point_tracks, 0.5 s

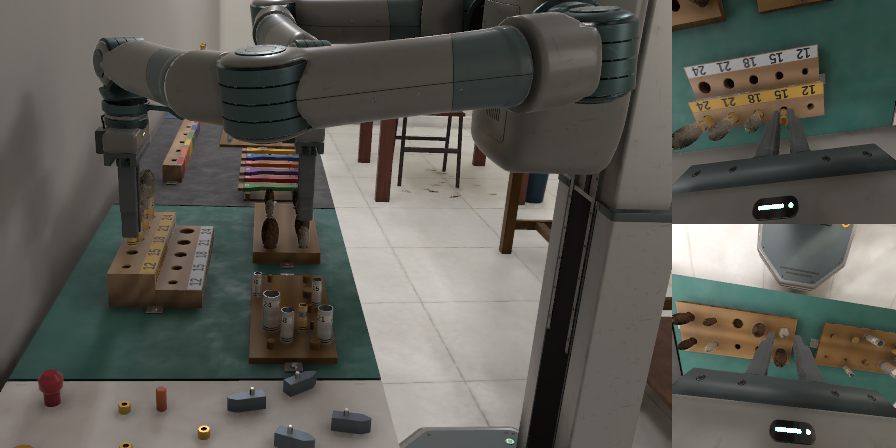R -55 -26 1304, -5 94 34, 9 35 -93, 35. L -324 5 1163, -5 94 35, 9 35 -93, 14. Base. Camera 522, 5 -94 -34
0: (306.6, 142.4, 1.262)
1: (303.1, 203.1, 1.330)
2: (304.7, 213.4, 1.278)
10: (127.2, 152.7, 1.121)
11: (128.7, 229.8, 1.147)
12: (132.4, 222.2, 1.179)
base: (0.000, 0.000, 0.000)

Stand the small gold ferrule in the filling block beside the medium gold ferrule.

0: (306.1, 151.8, 1.268)
1: (302.7, 211.8, 1.335)
2: (304.3, 222.4, 1.283)
10: (126.7, 157.5, 1.123)
11: (129.1, 232.7, 1.156)
12: (131.3, 228.2, 1.175)
